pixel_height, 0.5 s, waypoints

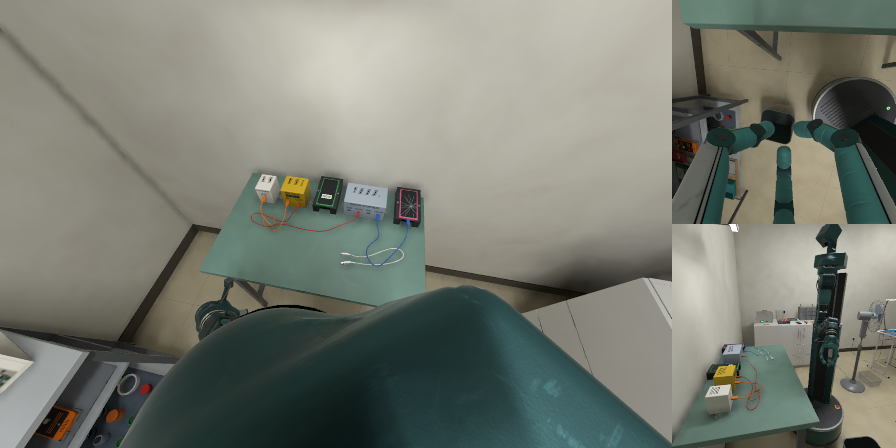R -313 706 117, -17 98 13, 79 21 -58, 28, tips 0 -22 153, 19 11 152, -19 11 152. Base. Head -38 57. Camera 821, 0 84 54, 100 0 0

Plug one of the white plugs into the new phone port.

R229320114t500499499i500500500m500500500 B500500390
